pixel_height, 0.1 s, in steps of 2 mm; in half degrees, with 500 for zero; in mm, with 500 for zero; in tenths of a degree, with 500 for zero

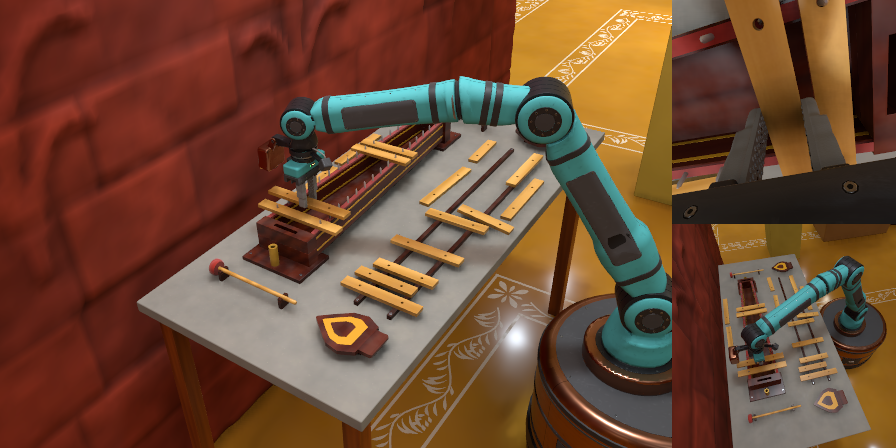R -121 917 1469, 0 100 0, -59 0 -81, 29. Base. Camera 1800, -3 56 83, 100 5 0

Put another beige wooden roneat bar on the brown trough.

R308203435500500500471 B500500500
